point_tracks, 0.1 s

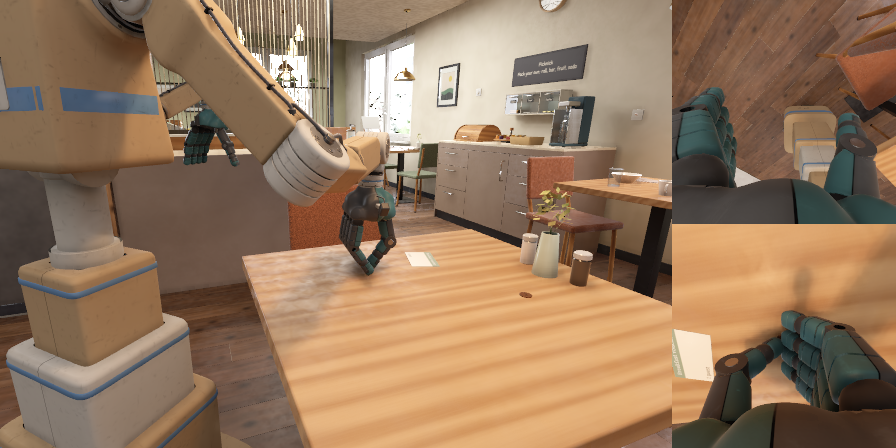R 75 84 914, -2 97 25, -98 3 -20, 0, tips 0 -14 180, 43 7 184, 14 7 184, -14 7 184, -43 7 184. L -457 -244 1399, 0 97 26, 91 11 -40, 156, tips 0 97 180, 43 -93 183, 14 -93 183, -14 -93 183, -43 -93 183. Camera 347, 0 -97 -26
0: (368.0, 209.4, 0.883)
1: (369.7, 257.1, 0.916)
2: (361.8, 257.4, 0.912)
3: (0.000, -0.014, 0.180)
4: (0.043, 0.007, 0.184)
5: (0.014, 0.007, 0.184)
6: (-0.014, 0.007, 0.184)
7: (-0.043, 0.007, 0.184)
10: (210.2, 124.7, 1.368)
11: (231.7, 158.8, 1.363)
12: (195.1, 156.9, 1.435)
13: (0.000, 0.097, 0.180)
14: (0.043, -0.093, 0.183)
15: (0.014, -0.093, 0.183)
16: (-0.014, -0.093, 0.183)
17: (-0.043, -0.093, 0.183)

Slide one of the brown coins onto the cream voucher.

0: (384.7, 207.2, 0.906)
1: (386.5, 253.6, 0.939)
2: (378.8, 254.1, 0.936)
3: (0.000, 0.006, 0.170)
4: (0.043, -0.003, 0.180)
5: (0.014, -0.003, 0.180)
6: (-0.014, -0.003, 0.180)
7: (-0.043, -0.003, 0.180)
10: (210.2, 124.8, 1.368)
11: (231.7, 158.9, 1.364)
12: (195.2, 157.0, 1.435)
